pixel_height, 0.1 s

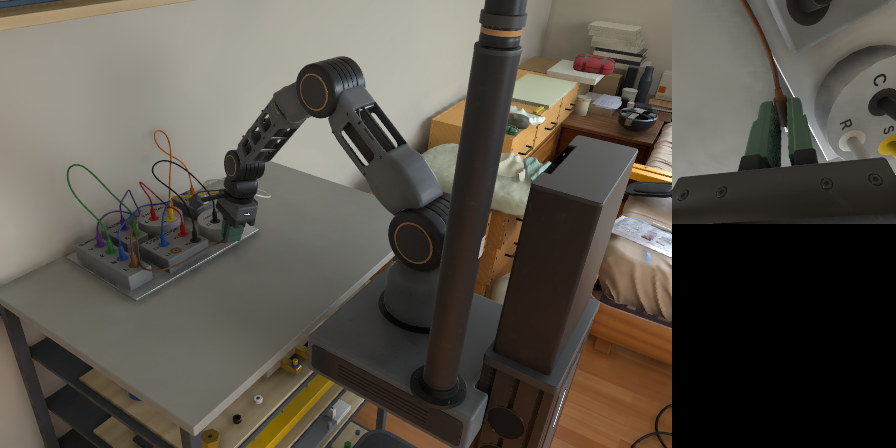R -225 723 1171, -21 98 -1, -60 -12 79, 11. Base. Camera 772, 2 50 86, 100 -4 0

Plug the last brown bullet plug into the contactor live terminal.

R232223082519502515489 B500500500
